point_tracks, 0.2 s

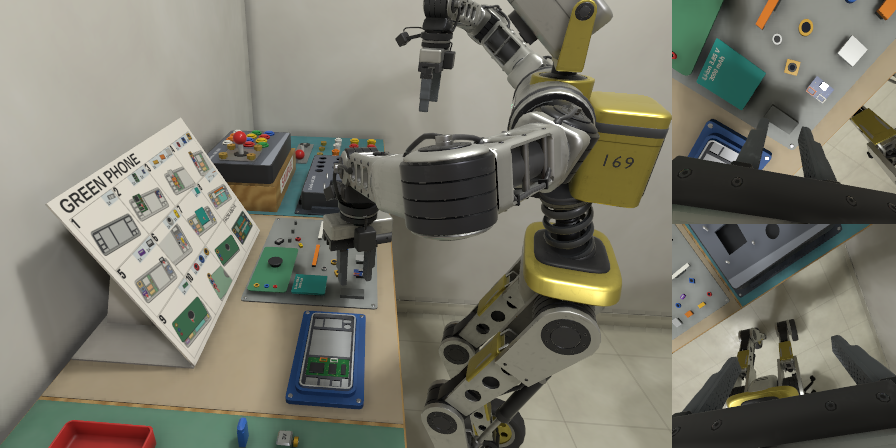R 223 -294 1034, -2 88 47, 37 -43 82, 110. L 35 93 787, -3 88 47, 95 -13 29, 37. Base. Camera 496, 2 -88 -47
0: (434.4, 46.4, 0.978)
1: (422.4, 105.9, 0.981)
2: (433.1, 95.2, 1.088)
10: (357.3, 215.5, 0.730)
11: (368.5, 271.7, 0.795)
12: (339.2, 276.7, 0.779)
base: (0.000, 0.000, 0.000)

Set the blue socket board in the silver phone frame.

0: (434.4, 46.5, 0.978)
1: (422.4, 106.0, 0.981)
2: (433.1, 95.2, 1.088)
10: (360.0, 208.2, 0.755)
11: (371.8, 264.4, 0.816)
12: (342.1, 266.5, 0.808)
